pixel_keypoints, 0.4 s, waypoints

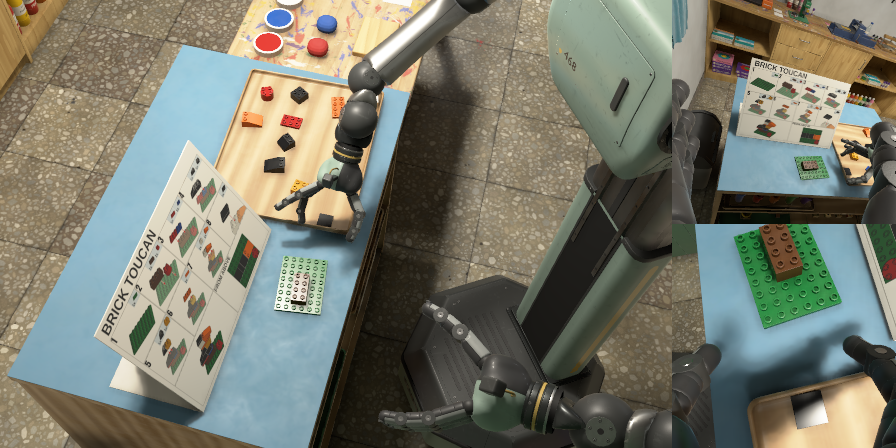R -21 3 1549, -28 90 32, -92 -34 16, 91, tips 0 -57 145, 23 102 129, 0 52 146, -23 102 130. L 101 181 952, -88 -22 41, 35 -90 26, 126, tips 0 76 145, 23 -74 147, 0 -74 147, -23 -74 147. Base. Camera 2166, 2 -53 -85

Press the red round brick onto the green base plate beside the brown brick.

R499372527493459529462432532t500511500i500500501m500481500r500499501 L667754500594630500558792500 B500500500
